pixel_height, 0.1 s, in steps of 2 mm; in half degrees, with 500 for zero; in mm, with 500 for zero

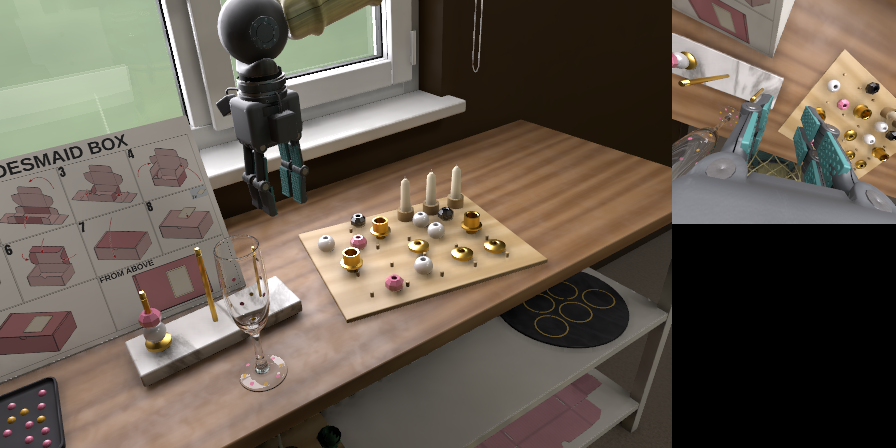R -112 341 675, 0 100 0, 78 0 63, 40. Camera 1286, -4 51 86, 100 8 0

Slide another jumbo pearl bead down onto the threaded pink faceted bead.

R307184470500498499500
